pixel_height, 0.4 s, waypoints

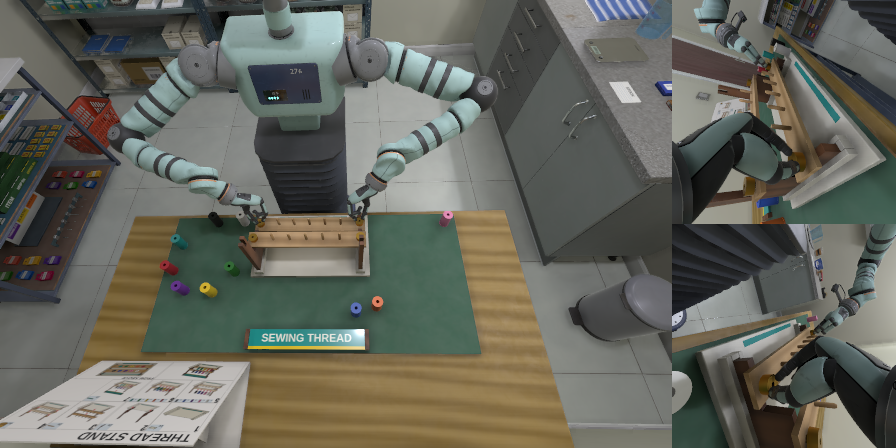R -279 812 461, 13 91 -40, 97 -3 26, 2, tips 10 28 105, 13 49 105, 6 37 62. L 29 813 463, 6 91 -42, 97 5 23, 2, tips 12 -29 104, 13 -51 106, 6 -36 62. Base. Camera 913, -5 88 48, 100 5 0

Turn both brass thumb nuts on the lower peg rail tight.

R260220098499556498499t506503500i500503501 L359218097500555500499t501500501i500503500m500500499 B500500500
